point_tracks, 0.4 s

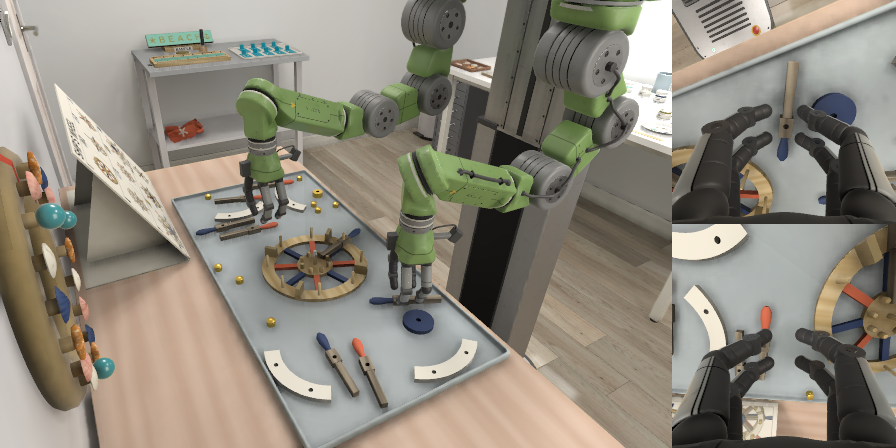R -158 -28 1077, -3 85 53, 60 44 -67, 25, tips 19 -20 147, 18 21 147, -18 21 147, -18 -20 146. L 137 128 917, -3 84 54, 15 53 -83, 27, tips 18 22 147, 18 -21 147, -18 -22 146, -18 21 146. Base. Camera 630, 3 -84 -54
0: (262.2, 162.2, 1.013)
1: (260.3, 206.5, 1.092)
2: (270.2, 214.8, 1.062)
3: (0.019, -0.020, 0.147)
4: (0.018, 0.021, 0.147)
5: (-0.018, 0.021, 0.147)
6: (-0.018, -0.020, 0.146)
10: (412.8, 238.0, 0.853)
11: (409.0, 297.3, 0.898)
12: (402.4, 281.6, 0.937)
13: (0.018, 0.022, 0.147)
14: (0.018, -0.021, 0.147)
15: (-0.018, -0.022, 0.146)
16: (-0.018, 0.021, 0.146)
base: (0.000, 0.000, 0.000)

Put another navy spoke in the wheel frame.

0: (262.3, 162.1, 1.013)
1: (260.3, 206.3, 1.092)
2: (270.4, 214.8, 1.062)
3: (0.019, -0.021, 0.147)
5: (-0.018, 0.020, 0.147)
10: (412.6, 245.0, 0.858)
11: (408.9, 303.6, 0.903)
12: (402.4, 287.7, 0.942)
